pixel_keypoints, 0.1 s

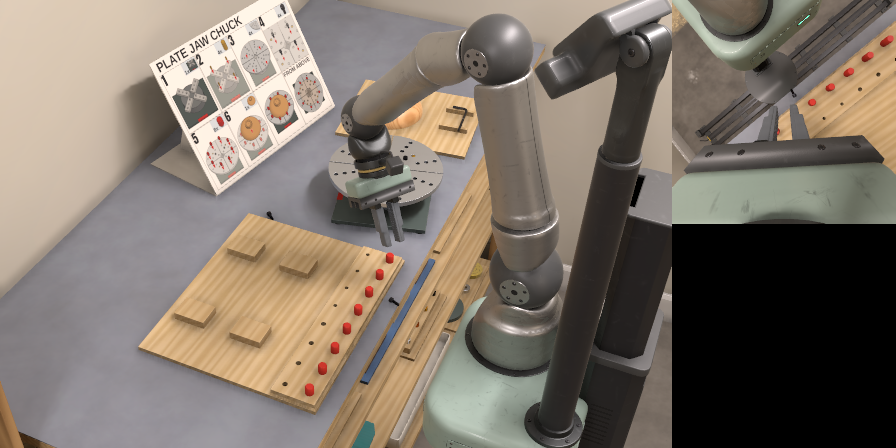R 101 24 1656, 24 94 26, -86 33 -39, 17. Base. Camera 1205, 0 -76 -65

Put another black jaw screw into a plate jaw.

R532448489562531493548545489
